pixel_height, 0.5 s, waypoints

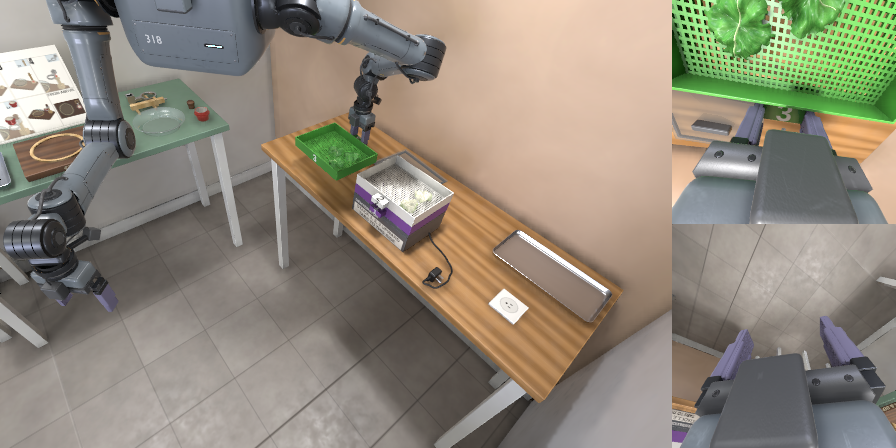R -495 717 407, 0 100 0, -100 0 10, 94. L 144 754 1163, 1 100 1, -62 0 79, 49. Base. Camera 876, 5 73 69, 100 -7 0

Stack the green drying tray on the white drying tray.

L368123213499522501490
